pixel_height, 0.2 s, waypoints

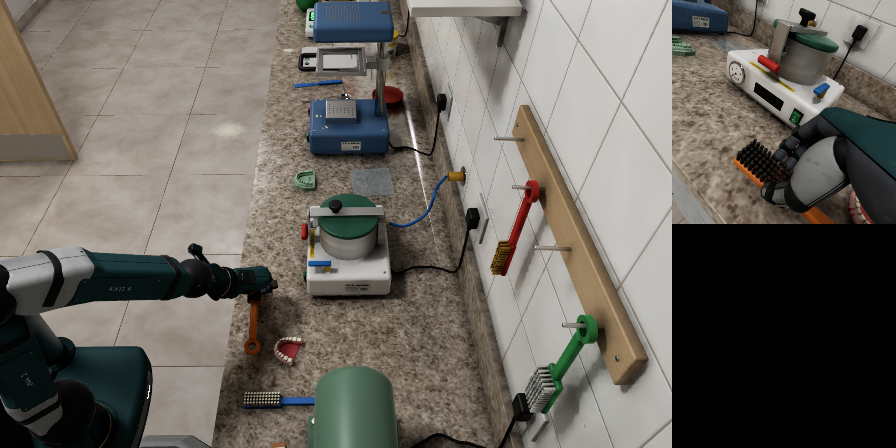R -197 974 723, -10 94 34, 96 0 28, 26, tips 15 25 124, 21 67 126, 4 64 126. Camera 1032, 0 72 69, 100 1 0

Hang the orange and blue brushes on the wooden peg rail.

R253281084500500500486t501516496i500490498m500494498
